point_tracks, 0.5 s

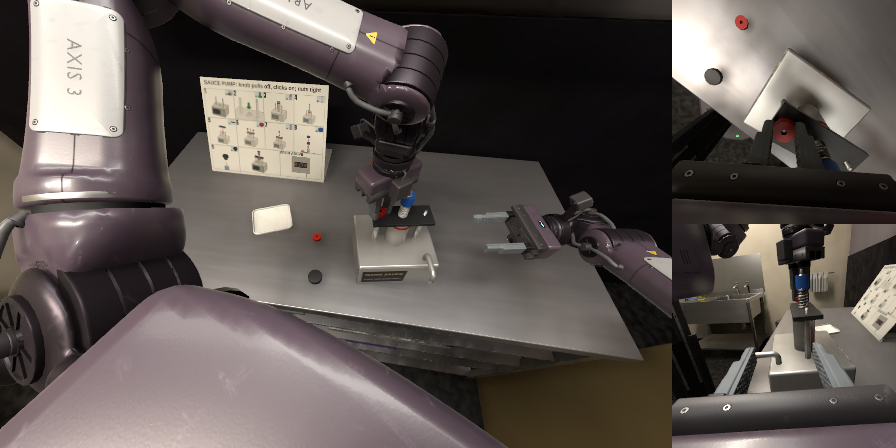R 315 19 513, -100 4 1, -2 -81 59, 64. L 94 -29 510, 1 59 81, 86 -41 29, 23. Base. Camera 608, 0 -59 -81
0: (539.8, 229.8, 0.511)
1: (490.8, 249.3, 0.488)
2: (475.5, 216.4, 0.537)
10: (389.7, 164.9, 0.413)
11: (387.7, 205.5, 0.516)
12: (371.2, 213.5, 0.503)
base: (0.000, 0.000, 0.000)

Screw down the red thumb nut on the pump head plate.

0: (539.4, 229.9, 0.511)
1: (490.6, 249.3, 0.488)
2: (475.3, 216.5, 0.538)
10: (389.3, 165.1, 0.413)
11: (389.5, 205.0, 0.518)
12: (368.4, 214.0, 0.503)
